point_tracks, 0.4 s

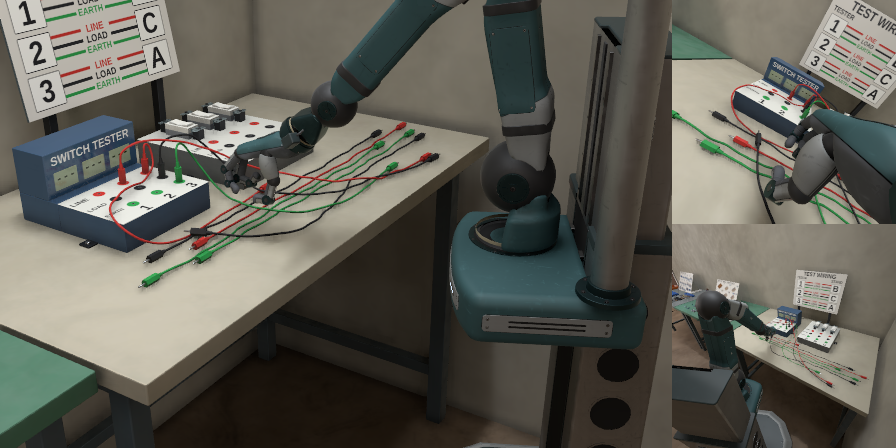R -156 -41 1491, -26 93 28, -81 -36 46, 19, tips 17 23 107, 17 71 107, 6 44 74. Base. Camera 667, -1 -90 -43
0: (260.7, 132.4, 1.458)
1: (253.0, 203.0, 1.482)
2: (235.7, 194.9, 1.500)
3: (0.017, 0.023, 0.107)
4: (0.017, 0.071, 0.107)
5: (0.006, 0.044, 0.074)
base: (0.000, 0.000, 0.000)

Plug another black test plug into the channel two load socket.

0: (282.6, 152.1, 1.480)
1: (270.5, 222.1, 1.484)
2: (256.3, 215.2, 1.511)
3: (0.016, 0.023, 0.107)
5: (0.006, 0.044, 0.073)
